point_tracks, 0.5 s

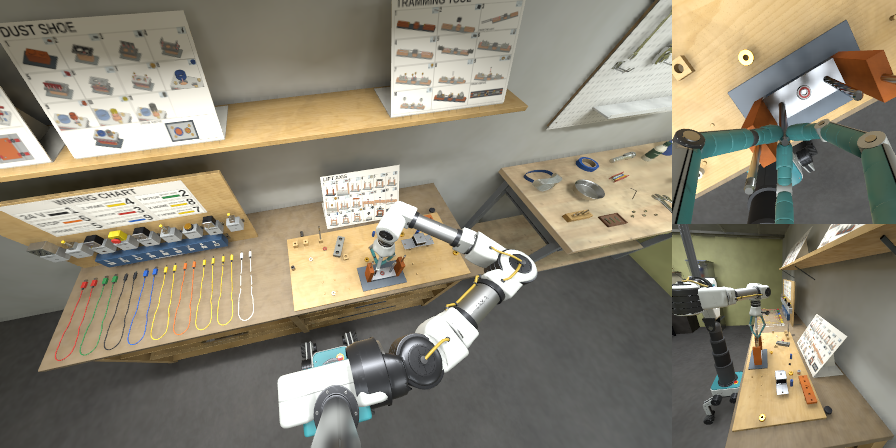R 185 173 972, 3 56 83, 66 61 -43, 5, tips 0 -8 198, 7 5 198, -8 5 198. Base. Camera 1085, 0 -54 -84
0: (381.6, 250.3, 0.872)
1: (375.5, 261.0, 0.977)
2: (379.7, 264.9, 0.967)
3: (0.000, -0.008, 0.198)
4: (0.007, 0.005, 0.198)
5: (-0.008, 0.005, 0.198)
base: (0.000, 0.000, 0.000)

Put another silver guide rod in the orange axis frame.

0: (380.9, 251.9, 0.885)
1: (375.3, 262.7, 0.988)
2: (378.7, 265.8, 0.980)
3: (0.000, 0.002, 0.194)
4: (-0.007, -0.004, 0.192)
5: (0.007, -0.002, 0.192)
